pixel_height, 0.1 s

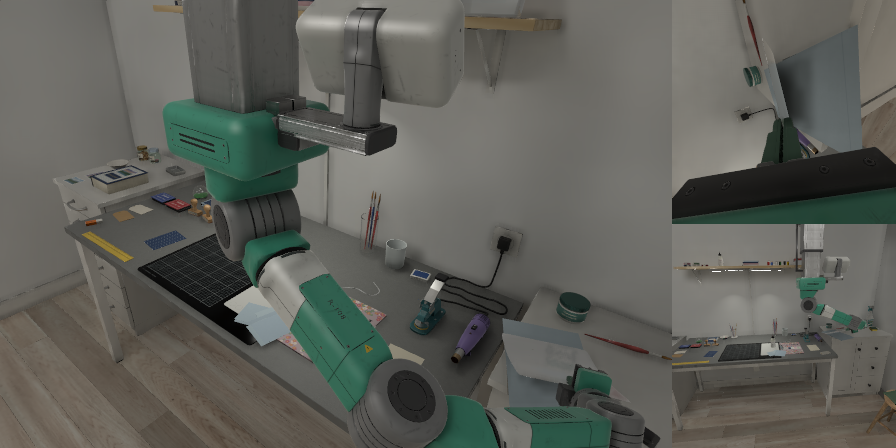R 486 644 576, 31 48 82, -17 88 -45, 2. Base. Camera 811, 1 46 89, 100 -3 0

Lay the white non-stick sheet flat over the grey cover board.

R567401128494500502498 B500500500
